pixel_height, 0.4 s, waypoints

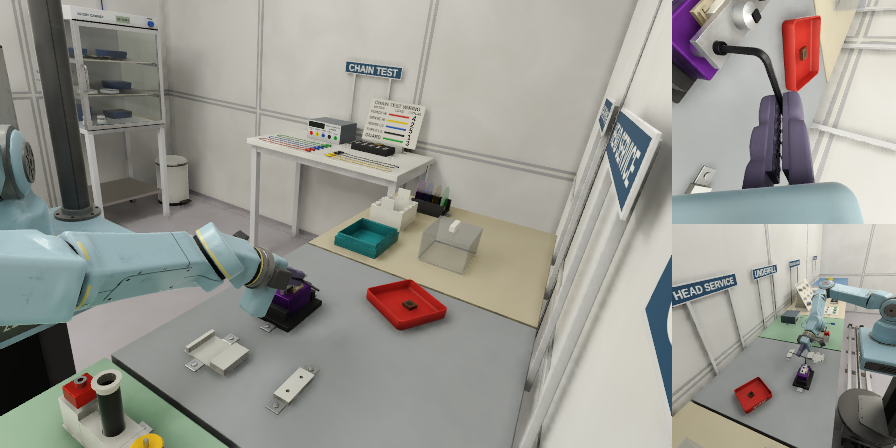R -33 381 632, 63 48 62, 33 -88 34, 3. Camera 498, 4 39 92, 99 -10 0

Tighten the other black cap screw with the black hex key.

R289277117501518501497
